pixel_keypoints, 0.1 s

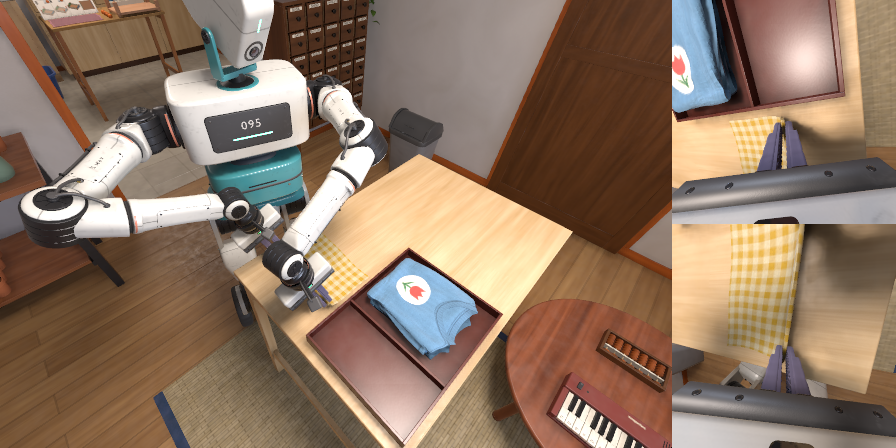R -165 80 922, 27 49 83, -73 66 -15, 8. L -31 197 808, 28 49 83, -73 67 -16, 8. Base. Camera 1504, 1 -70 -72

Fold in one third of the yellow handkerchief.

R422514498445538498440544500 L468594498483618500488610498 B500500500
